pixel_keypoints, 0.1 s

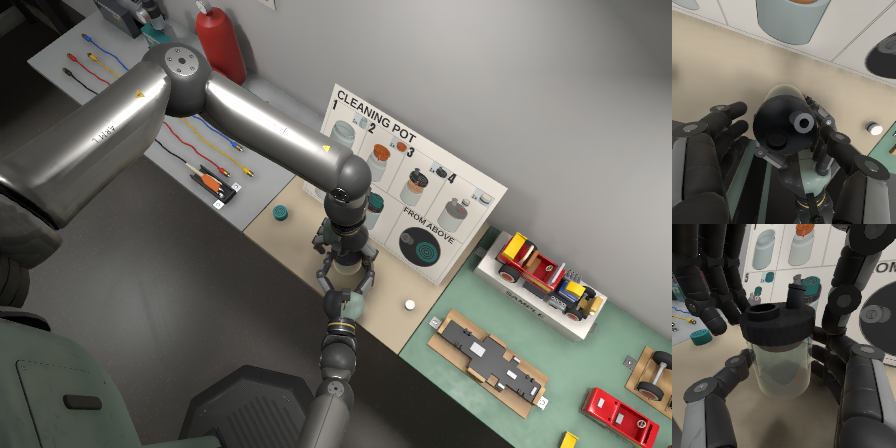R 29 84 1008, 11 -86 49, 99 8 -7, 62, tips 0 -43 145, 23 36 147, 0 36 147, -23 36 147. L 23 58 964, 2 40 92, 90 40 -20, 83, tips 0 51 145, 23 -49 147, 0 -49 147, -23 -49 147. Camera 999, -3 -40 -92

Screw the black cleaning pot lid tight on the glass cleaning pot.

R506626501497551501526554502t500527494i500483497m500483497r500483497 L510507499531538509489538490t500500500i500500500m500500500r500499500
